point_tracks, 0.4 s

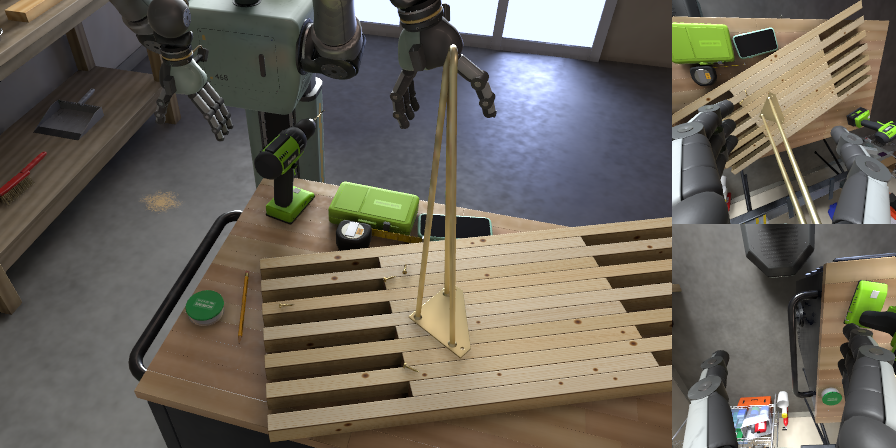R -304 -213 1267, 1 73 69, 96 19 -22, 126, tips 0 -75 145, 23 74 147, 0 74 147, -23 74 147. L 169 -175 920, 33 71 62, 85 6 -53, 112, tips 0 65 145, 23 -64 146, 0 -64 146, -23 -64 146. Camera 906, -1 -73 -69
0: (179.9, 70.5, 1.185)
1: (159.8, 116.6, 1.283)
2: (222.6, 127.1, 1.252)
3: (0.000, -0.075, 0.145)
4: (0.023, 0.074, 0.147)
5: (0.000, 0.074, 0.147)
6: (-0.023, 0.074, 0.147)
10: (426.9, 37.5, 0.846)
11: (487.8, 106.7, 0.885)
12: (406.5, 110.0, 0.955)
13: (0.000, 0.065, 0.145)
14: (0.023, -0.064, 0.146)
15: (0.000, -0.064, 0.146)
16: (-0.023, -0.064, 0.146)

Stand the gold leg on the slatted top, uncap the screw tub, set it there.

0: (179.8, 70.5, 1.185)
1: (159.8, 116.7, 1.283)
2: (222.6, 127.1, 1.252)
10: (401.2, 50.4, 0.839)
11: (474.7, 101.2, 0.885)
12: (392.5, 132.4, 0.932)
13: (0.000, 0.066, 0.145)
